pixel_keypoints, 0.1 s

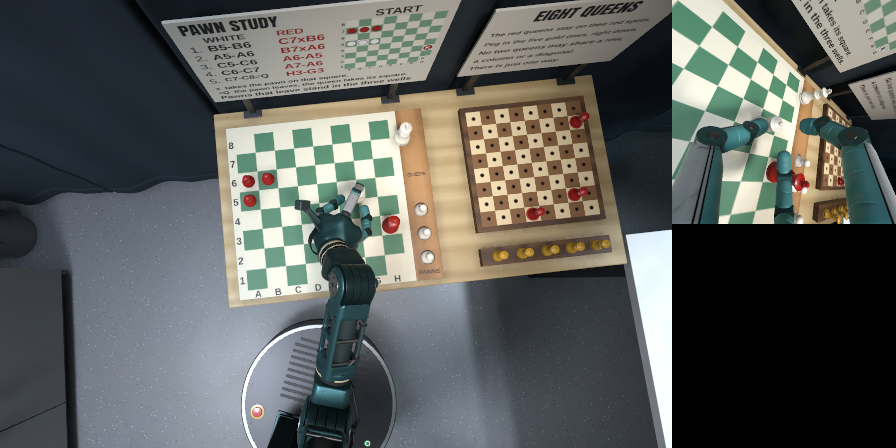R 37 -49 927, 32 -63 70, 92 2 -40, 43, tips 0 -30 152, 26 15 152, -26 15 152. Base. Camera 1015, 0 -12 -99

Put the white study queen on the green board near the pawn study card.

R499518506505462504530462507t500500500i500500500m501499500
